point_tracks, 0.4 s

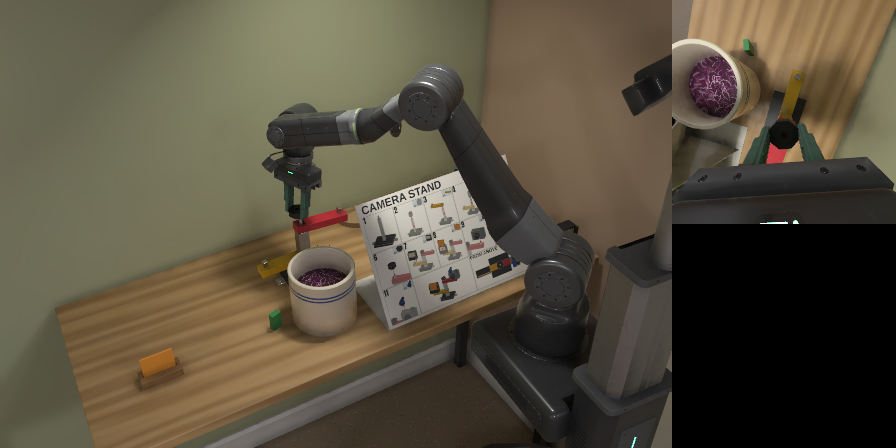R -94 -34 1714, -5 87 50, -76 -36 54, 38. Base. Camera 1191, -5 -80 -60
0: (297.0, 163.3, 1.655)
1: (304.7, 212.9, 1.699)
2: (287.1, 204.5, 1.730)
base: (0.000, 0.000, 0.000)

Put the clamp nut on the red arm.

0: (299.2, 165.5, 1.665)
1: (301.2, 212.0, 1.719)
2: (295.0, 209.1, 1.730)
